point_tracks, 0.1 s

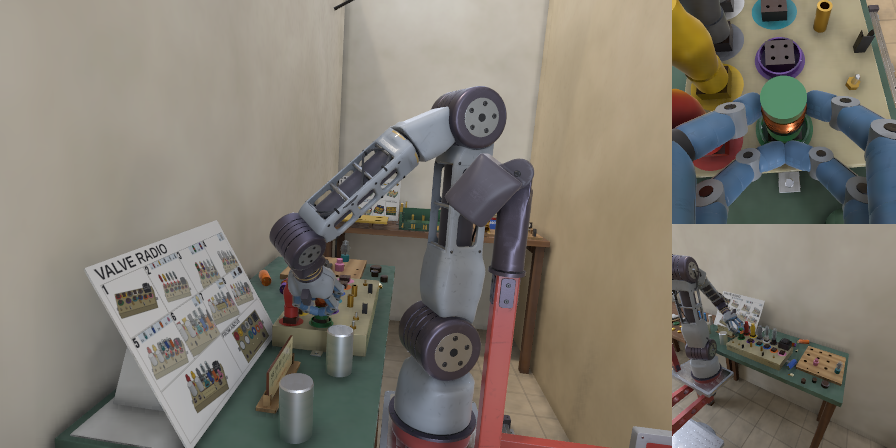R -35 176 952, 13 58 80, 98 7 -20, 24, tips 18 -20 146, 18 20 147, -18 5 141, -18 -5 141. Base. Camera 426, 4 -98 -18
0: (309.7, 276.6, 0.856)
1: (309.5, 301.9, 0.956)
2: (328.8, 303.9, 0.947)
3: (0.018, -0.020, 0.146)
4: (0.018, 0.020, 0.147)
5: (-0.018, 0.005, 0.141)
6: (-0.018, -0.005, 0.141)
base: (0.000, 0.000, 0.000)

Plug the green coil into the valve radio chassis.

0: (309.8, 276.1, 0.855)
1: (312.2, 301.7, 0.955)
2: (326.1, 303.2, 0.949)
3: (0.018, -0.021, 0.146)
4: (0.018, 0.019, 0.147)
5: (-0.018, 0.004, 0.141)
6: (-0.018, -0.004, 0.141)
